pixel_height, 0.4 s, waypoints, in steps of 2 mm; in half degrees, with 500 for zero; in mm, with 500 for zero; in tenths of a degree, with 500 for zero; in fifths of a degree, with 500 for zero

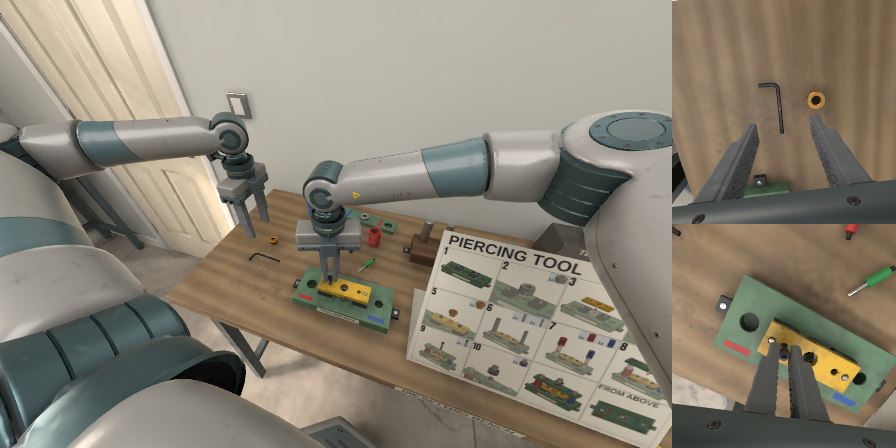R -14 467 331, 0 100 0, 100 0 2, 12. L -223 428 475, 0 100 0, 32 0 95, 60. Base. Head 31 41. Camera 1419, 0 66 75, 100 0 0

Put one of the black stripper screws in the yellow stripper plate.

R329278468500500500489 L257224495 B500500500
